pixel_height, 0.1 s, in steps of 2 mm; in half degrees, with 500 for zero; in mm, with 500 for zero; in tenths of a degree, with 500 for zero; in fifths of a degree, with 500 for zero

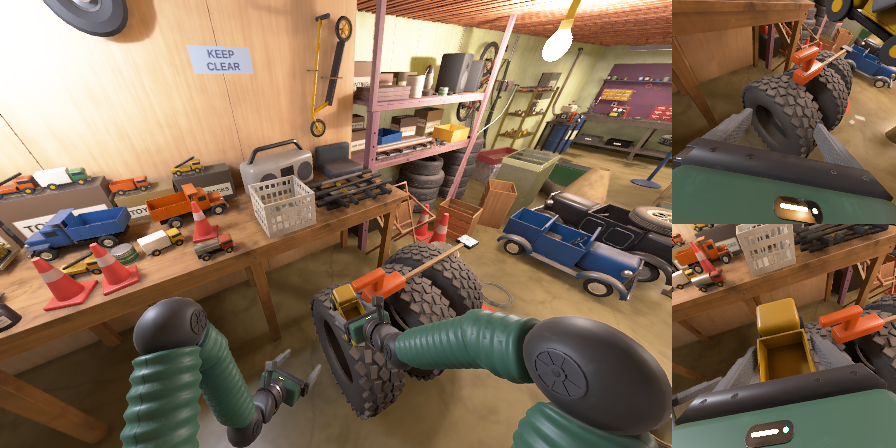R 50 646 433, -34 57 74, 91 0 42, 88. L -110 795 345, 34 57 75, 91 -1 -41, 105. Base. Head 0 35. Camera 1861, 0 57 82, 100 0 0

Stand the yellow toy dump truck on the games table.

R350310607500500500492 L301361532500500500500 B508487477
